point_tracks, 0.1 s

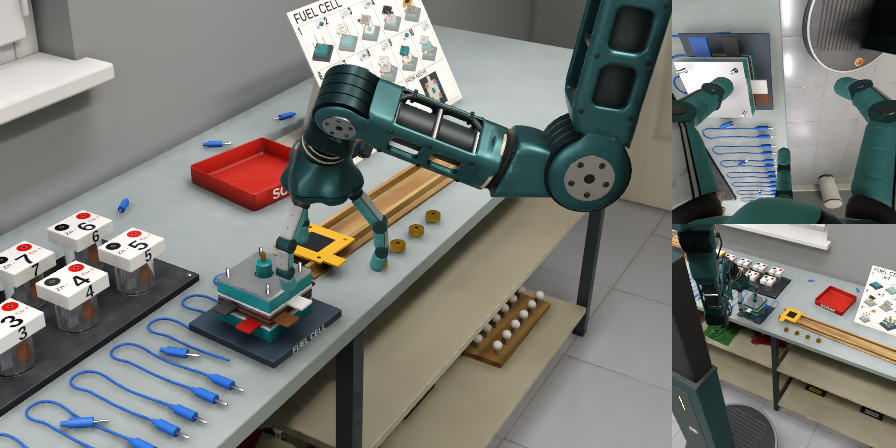R -17 42 1189, 0 88 47, 41 43 -80, 118, tips 0 -68 152, 58 34 153, -58 34 153. Base. Camera 744, 0 -88 -48
0: (321.0, 169.5, 1.132)
1: (300.6, 232.3, 1.244)
2: (344.6, 283.3, 1.133)
3: (0.000, -0.068, 0.152)
4: (0.058, 0.034, 0.153)
5: (-0.058, 0.034, 0.153)
base: (0.000, 0.000, 0.000)

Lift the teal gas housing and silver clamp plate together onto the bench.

0: (320.9, 169.6, 1.132)
1: (300.4, 232.3, 1.244)
2: (344.6, 283.5, 1.133)
4: (0.058, 0.033, 0.153)
5: (-0.058, 0.033, 0.153)
base: (0.007, 0.000, 0.000)
